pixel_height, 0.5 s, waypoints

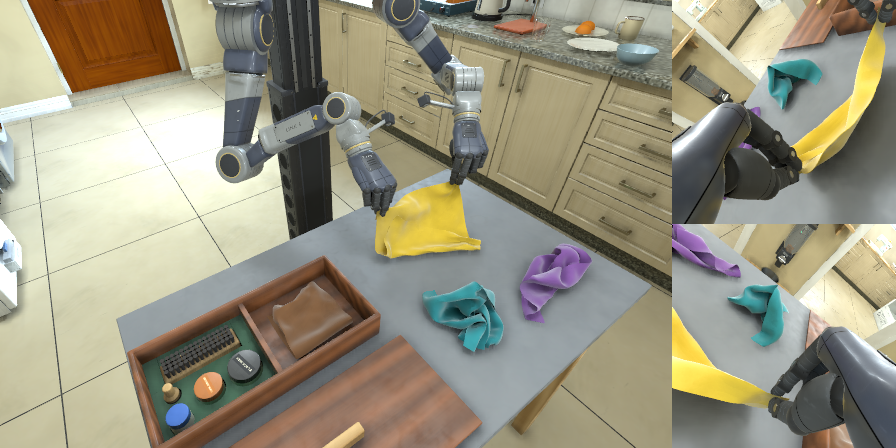R 88 523 656, 6 99 -11, 51 -13 -85, 0, tips 14 34 124, 17 47 124, 7 45 62, -10 43 56, -22 42 51. L 282 523 774, -1 99 -13, 6 13 99, 0, tips 15 -41 125, 24 -46 124, 8 -47 125, -10 -43 56, -22 -42 51. Base. Camera 654, -2 65 76, 100 3 0

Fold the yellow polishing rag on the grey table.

R383183209493490495500t503518494i503484492m500500500r500500500l500500500 L463152208491494501501t501480492i497507497m498508496r500500500l501501500 B500500500
